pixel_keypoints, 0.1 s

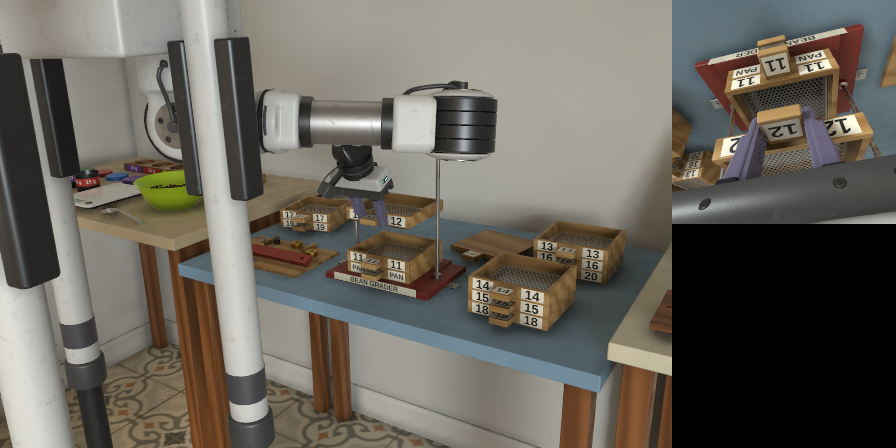R 75 -8 1299, 27 77 58, -82 -13 56, 35. Base. Camera 535, -4 -95 -30

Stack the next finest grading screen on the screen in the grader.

R521449508540520515531519500
